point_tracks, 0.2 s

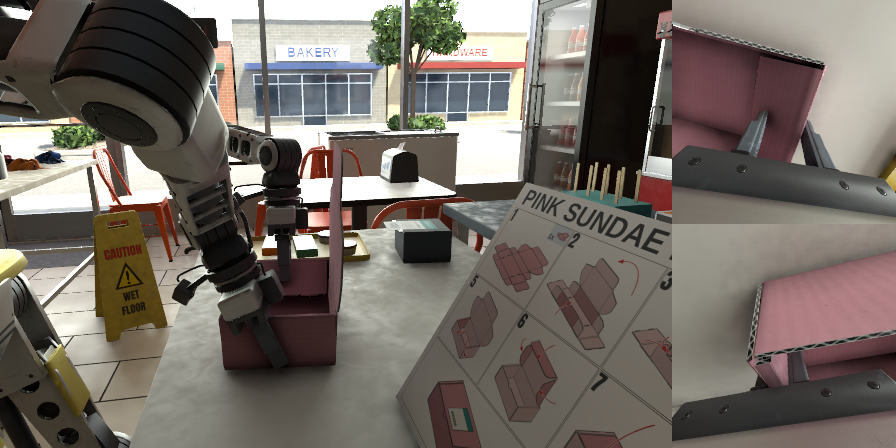R -80 182 640, 40 89 24, -6 -24 97, 10. L -93 85 841, 3 99 14, -6 -14 99, 44. Base. Camera 357, -2 -97 -25
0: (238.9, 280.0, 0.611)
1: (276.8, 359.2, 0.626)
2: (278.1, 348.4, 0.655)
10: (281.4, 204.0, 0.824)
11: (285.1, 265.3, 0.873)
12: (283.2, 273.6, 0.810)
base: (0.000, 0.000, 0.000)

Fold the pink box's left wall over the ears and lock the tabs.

0: (239.2, 281.0, 0.613)
1: (277.2, 359.5, 0.629)
2: (278.2, 349.1, 0.656)
10: (281.5, 221.0, 0.818)
11: (285.2, 277.9, 0.876)
12: (283.8, 289.0, 0.827)
